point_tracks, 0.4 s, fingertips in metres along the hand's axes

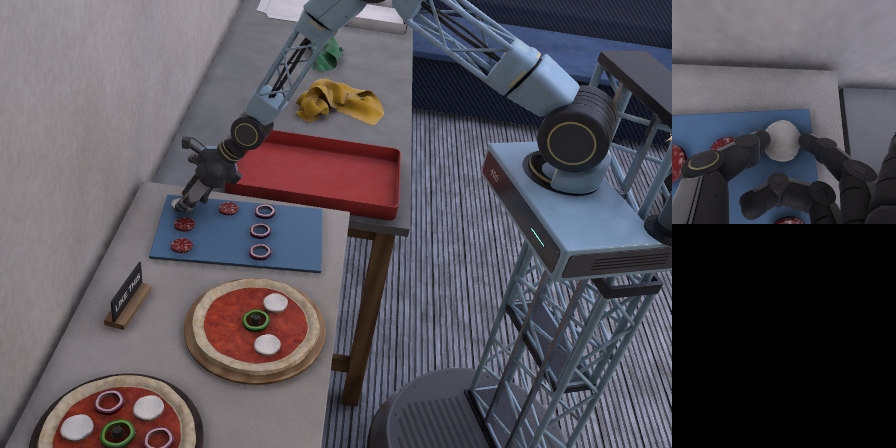R -375 -67 1817, -66 56 51, 10 -61 79, 34, tips 0 -29 176, 30 128 154, 0 29 178, -30 -25 119. Camera 1162, 12 -77 -62
0: (212.3, 167.4, 1.756)
1: (181.9, 202.4, 1.796)
2: (187.5, 189.8, 1.838)
3 thumb: (0.000, -0.029, 0.176)
4 index: (0.030, 0.128, 0.154)
5 middle: (0.000, 0.029, 0.178)
6 ring: (-0.030, -0.025, 0.119)

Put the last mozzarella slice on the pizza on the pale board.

0: (212.4, 167.5, 1.756)
1: (182.1, 202.1, 1.797)
2: (187.4, 190.2, 1.837)
3 thumb: (0.000, -0.030, 0.176)
4 index: (0.030, 0.129, 0.153)
5 middle: (0.000, 0.025, 0.180)
